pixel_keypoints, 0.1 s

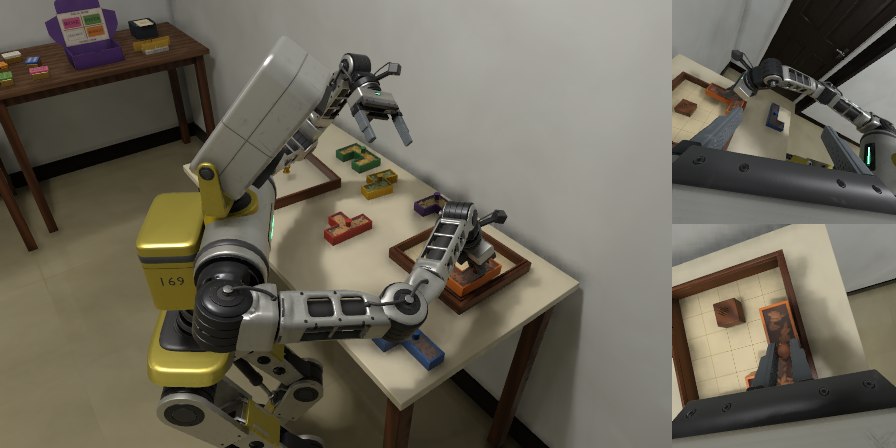R 336 101 1225, 38 56 74, 54 52 -67, 18. L 119 -192 1149, 35 87 -35, -75 4 -66, 110. Base. Camera 917, -1 -79 -61

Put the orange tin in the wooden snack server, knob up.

R629524503635561498641568508 L532308500 B500500500
